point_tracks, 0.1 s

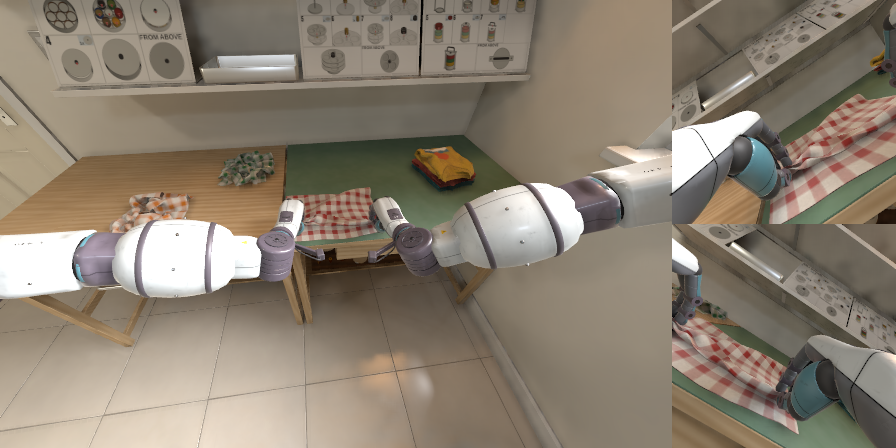R 128 -13 730, -10 17 98, -12 -98 15, 0, tips 21 51 152, 30 68 154, 6 66 152. L -122 -7 728, -2 17 99, 3 99 -17, 0, tips 21 -51 150, 30 -70 153, 6 -73 153. Base. Head -9 46. Camera 1323, 0 -70 -72
0: (386.1, 210.8, 0.612)
1: (374.7, 221.9, 0.728)
2: (373.8, 215.9, 0.732)
3: (0.021, 0.051, 0.152)
4: (0.030, 0.068, 0.154)
5: (0.006, 0.066, 0.152)
10: (291.4, 212.9, 0.609)
11: (297.6, 223.8, 0.726)
12: (297.6, 217.6, 0.729)
13: (0.021, -0.051, 0.150)
14: (0.030, -0.070, 0.153)
15: (0.006, -0.073, 0.153)
base: (0.000, 0.000, 0.000)
head: (-0.150, 0.799)

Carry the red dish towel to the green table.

0: (386.2, 210.7, 0.611)
1: (374.8, 221.9, 0.727)
2: (373.9, 215.8, 0.730)
3: (0.023, 0.056, 0.150)
4: (0.030, 0.062, 0.152)
5: (0.006, 0.066, 0.153)
10: (291.3, 213.1, 0.609)
11: (297.5, 224.0, 0.725)
12: (297.5, 217.9, 0.729)
13: (0.023, -0.058, 0.148)
14: (0.030, -0.064, 0.151)
15: (0.006, -0.071, 0.152)
head: (-0.152, 0.799)
